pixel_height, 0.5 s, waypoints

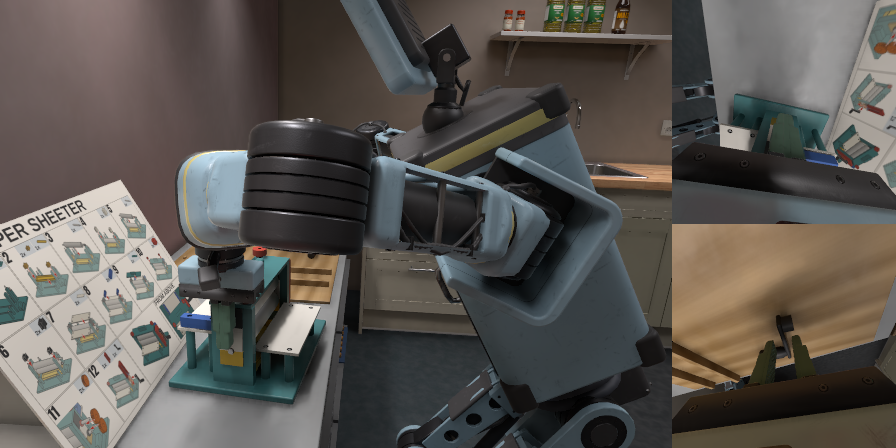R -92 423 1316, 40 91 -11, 25 0 97, 23. L -153 362 626, 1 100 0, -99 1 17, 0. Base. Camera 471, 1 27 96, 100 -3 0

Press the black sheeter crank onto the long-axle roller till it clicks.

R302245026500500500500 L224338110 B500500500
